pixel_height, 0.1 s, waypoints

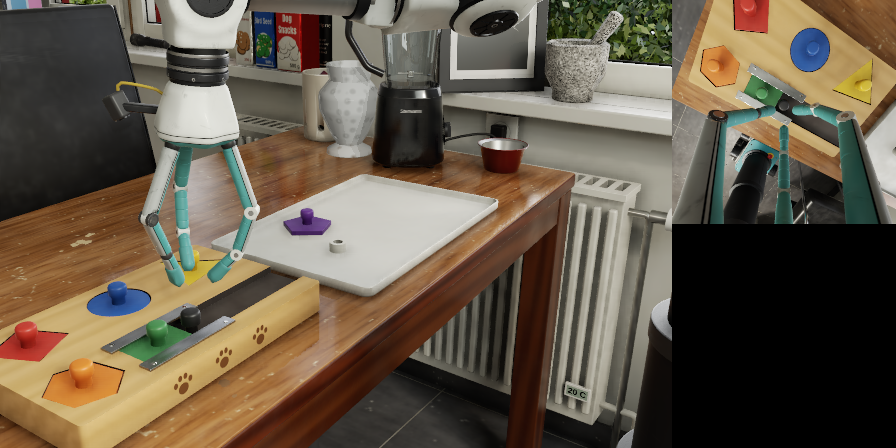R -155 320 713, -9 100 1, 56 5 83, 30, tips 0 -22 200, 19 11 200, -18 11 200. Base. Camera 430, 0 35 94, 100 0 0

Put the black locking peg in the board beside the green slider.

R201245136501500512499t500500500i500500500m500500500 B500500500
